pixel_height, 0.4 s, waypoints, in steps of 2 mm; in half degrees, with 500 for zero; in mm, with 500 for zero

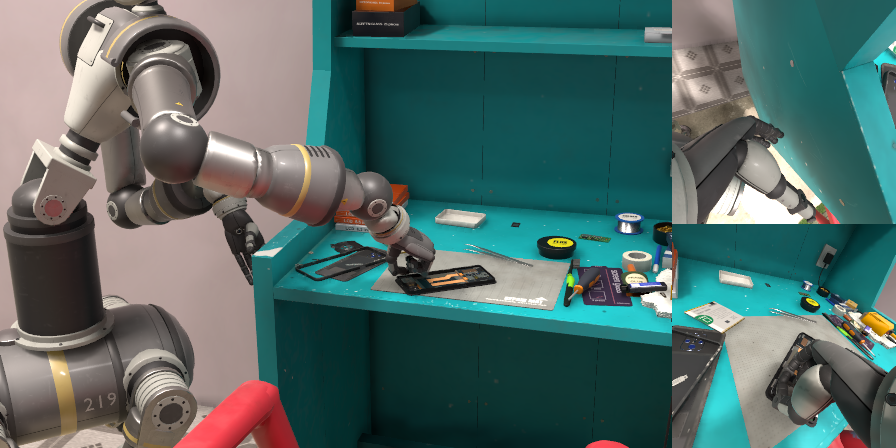R 96 644 1543, -15 95 27, 94 6 33, 0, tips 15 33 91, 16 44 92, 6 37 59, -8 34 53, -18 34 48. L -156 680 1697, 25 41 -88, -31 -83 -47, 81, tips 13 10 103, 18 -89 104, 3 -89 105, -11 -90 102, -24 -88 86. Camera 1407, -1 34 94, 100 3 0

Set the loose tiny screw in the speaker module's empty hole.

R405275381499517500500t500503499i500498499m500500501r500500500l500500500 L260264363
